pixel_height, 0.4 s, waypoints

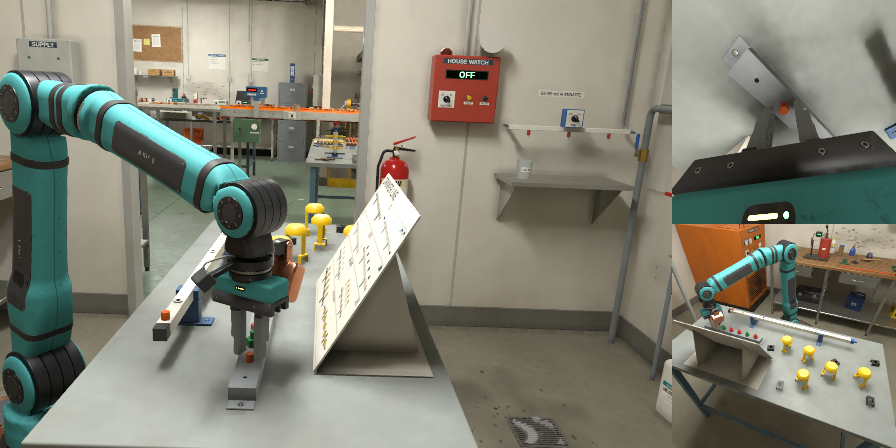R -117 400 798, 0 100 0, -87 0 49, 28. Camera 446, 1 24 97, 100 -4 0

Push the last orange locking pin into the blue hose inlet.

R249352039500499500472
